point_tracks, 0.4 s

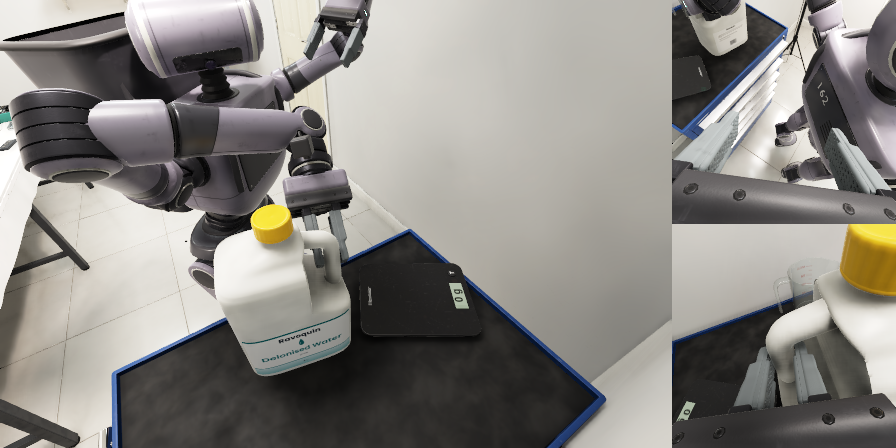R -7 46 440, 22 94 -26, -97 19 -16, 24. L -20 -381 692, -42 91 5, -81 -40 44, 94. Camera 546, -6 -74 -67
0: (312.7, 179.6, 0.471)
1: (344.6, 251.9, 0.443)
2: (314.9, 258.0, 0.436)
10: (348.6, 4.5, 0.686)
11: (306.8, 50.6, 0.716)
12: (347.0, 58.5, 0.667)

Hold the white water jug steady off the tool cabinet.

0: (321.1, 167.7, 0.484)
1: (362.0, 231.6, 0.463)
2: (351.0, 236.4, 0.455)
10: (349.4, 3.4, 0.680)
11: (313.0, 52.8, 0.712)
12: (342.0, 56.9, 0.666)
